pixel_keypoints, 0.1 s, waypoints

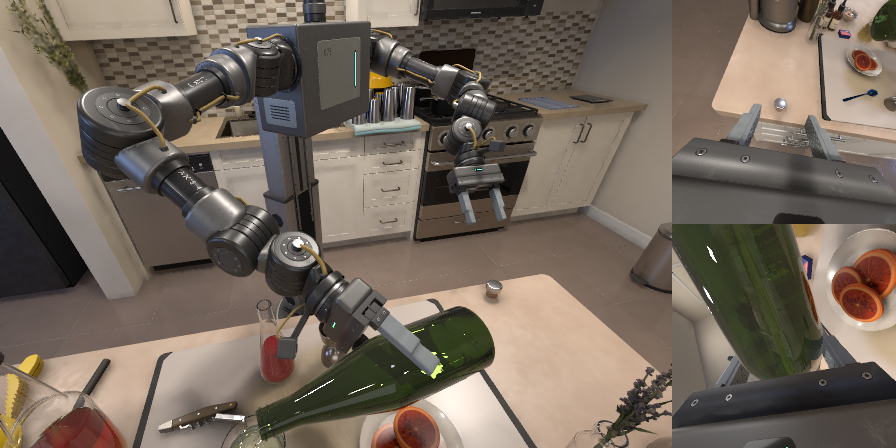R 93 181 380, 75 59 -30, -18 61 77, 81. L 339 -16 695, 14 95 -28, -99 11 -11, 62. Camera 535, -3 -84 -55

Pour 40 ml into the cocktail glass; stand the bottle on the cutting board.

R500616501587697512560725491 L634416501631490502664484501
